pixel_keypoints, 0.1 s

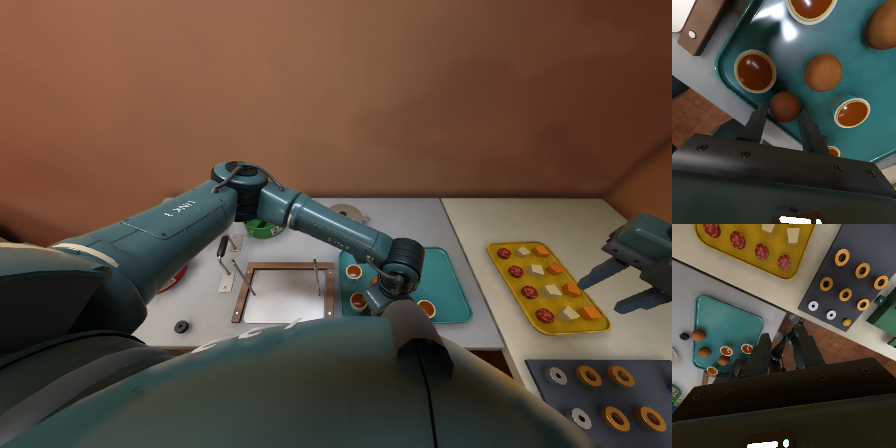R 412 105 341, 0 65 76, 62 60 -51, 37. L 114 198 530, 1 66 75, 84 -41 35, 43. Base. Head 16 49. Camera 562, 0 -66 -75

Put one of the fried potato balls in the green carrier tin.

R860534501745581500791623500 L556589500556614498537633502 B500500500
